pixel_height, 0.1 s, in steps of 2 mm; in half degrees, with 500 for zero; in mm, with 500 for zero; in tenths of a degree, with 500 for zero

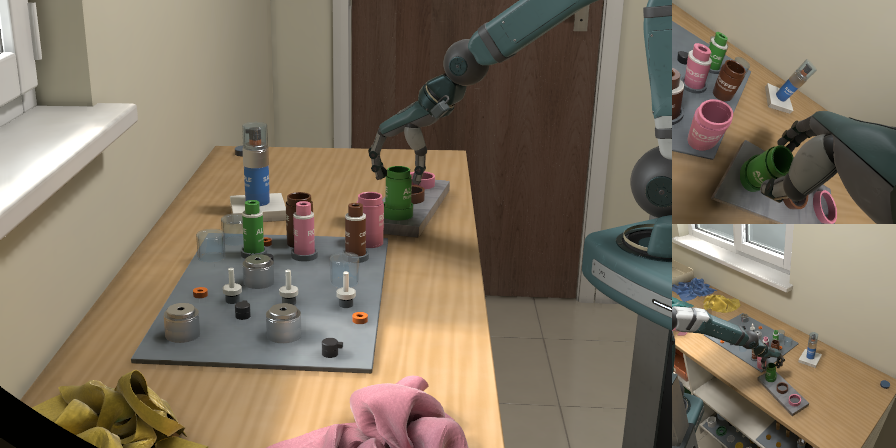R 109 509 1592, 0 100 0, -87 0 50, 53, tips 15 13 125, 24 81 125, 6 81 125. Base. Camera 1411, 0 35 94, 100 1 0

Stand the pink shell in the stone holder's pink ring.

R397158465500499500504t500498500i500502500m500502500 B500500500
